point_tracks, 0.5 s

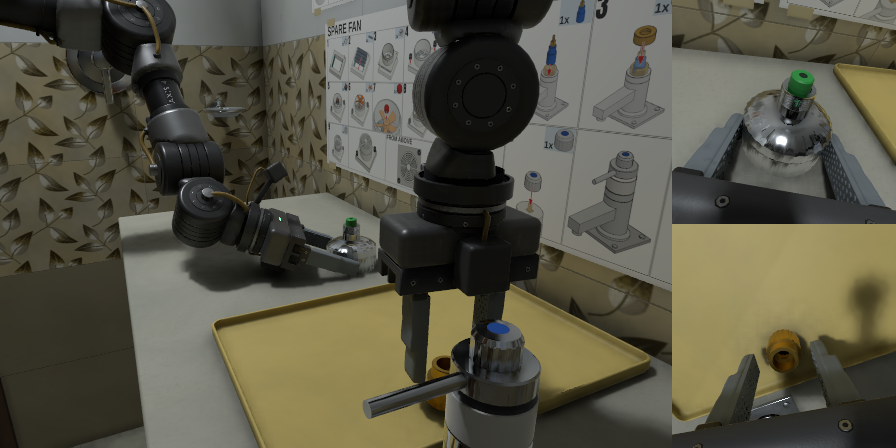R 92 109 385, 0 95 30, 97 -8 25, 48. L 12 47 686, 92 29 25, 17 29 -94, 71. Camera 264, -1 -95 -30
0: (459.0, 216.1, 0.349)
1: (409.2, 363.5, 0.376)
2: (485.1, 351.0, 0.393)
10: (264.1, 231.4, 0.655)
11: (349.3, 267.3, 0.643)
12: (337.8, 244.8, 0.729)

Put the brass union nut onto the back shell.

0: (456.9, 235.3, 0.354)
1: (408.1, 379.4, 0.381)
2: (483.2, 366.3, 0.398)
10: (264.2, 231.4, 0.656)
11: (348.7, 266.1, 0.648)
12: (338.4, 245.8, 0.725)
